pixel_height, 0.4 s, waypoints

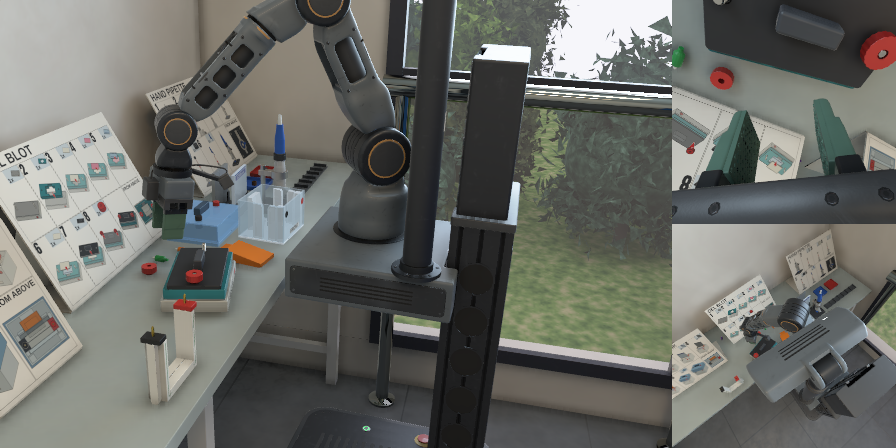R -295 473 1145, -12 99 -5, 51 2 -86, 48. Base. Camera 605, 1 37 93, 100 -4 0

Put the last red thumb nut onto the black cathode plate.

R154227111508440497500 B500500500
